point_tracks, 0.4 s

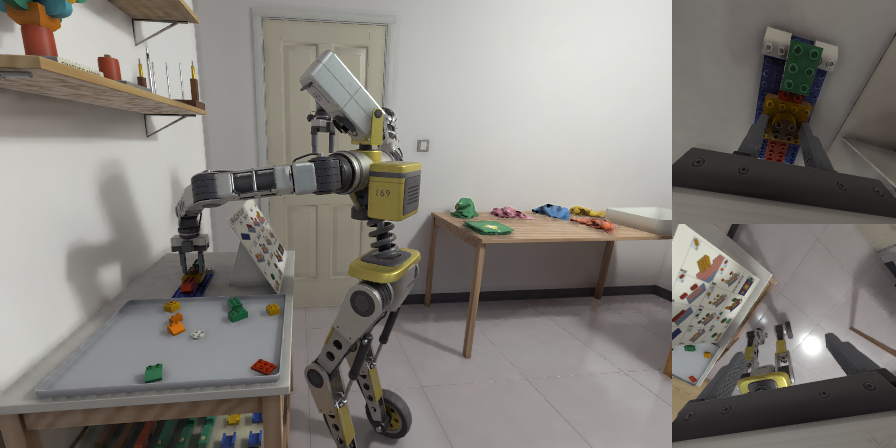R -53 -309 1354, -2 97 25, 54 -20 82, 110. L -500 158 1127, -1 97 25, 99 -2 15, 44. Base. Camera 503, 1 -97 -25
0: (322.5, 119.3, 1.324)
1: (313.2, 149.5, 1.300)
2: (330.9, 149.1, 1.407)
10: (188.8, 235.2, 1.098)
11: (201.7, 267.8, 1.132)
12: (182.4, 268.6, 1.123)
base: (0.000, 0.000, 0.000)

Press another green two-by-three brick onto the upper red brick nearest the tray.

0: (322.6, 119.5, 1.324)
1: (313.2, 149.6, 1.301)
2: (330.9, 149.2, 1.407)
10: (187.7, 232.1, 1.088)
11: (200.8, 265.0, 1.122)
12: (181.3, 265.8, 1.112)
